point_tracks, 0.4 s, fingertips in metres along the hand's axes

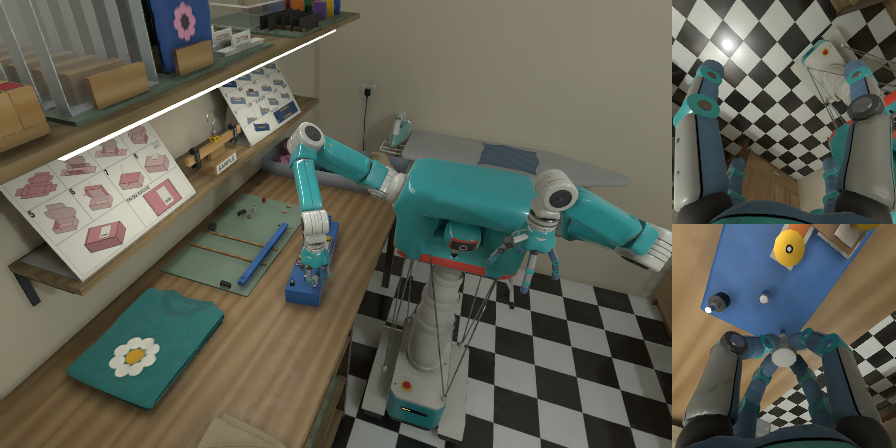R -65 170 1215, -3 81 58, 91 26 -32, 16, tips 0 -15 122, 15 0 122, 0 15 121, -15 0 122. L 442 105 929, -4 82 58, -95 -21 23, 126, tips 0 73 123, 73 0 123, 0 -73 123, -73 0 123. Base. Camera 1773, 4 -81 -58
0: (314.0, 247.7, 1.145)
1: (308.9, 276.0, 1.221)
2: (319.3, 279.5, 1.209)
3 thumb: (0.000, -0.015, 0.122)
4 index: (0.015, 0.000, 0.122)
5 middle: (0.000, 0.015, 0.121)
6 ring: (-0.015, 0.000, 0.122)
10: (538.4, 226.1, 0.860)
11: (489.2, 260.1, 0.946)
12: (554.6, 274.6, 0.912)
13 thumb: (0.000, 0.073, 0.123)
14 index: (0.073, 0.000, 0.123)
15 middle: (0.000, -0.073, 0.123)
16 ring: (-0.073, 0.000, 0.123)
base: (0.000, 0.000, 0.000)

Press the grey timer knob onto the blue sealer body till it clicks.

0: (313.5, 250.4, 1.155)
1: (310.5, 279.0, 1.228)
2: (316.6, 281.1, 1.221)
3 thumb: (0.000, 0.009, 0.105)
4 index: (-0.019, 0.000, 0.095)
5 middle: (0.000, -0.018, 0.096)
6 ring: (0.019, 0.000, 0.095)
10: (538.3, 226.2, 0.860)
11: (489.2, 260.1, 0.946)
12: (554.6, 274.6, 0.912)
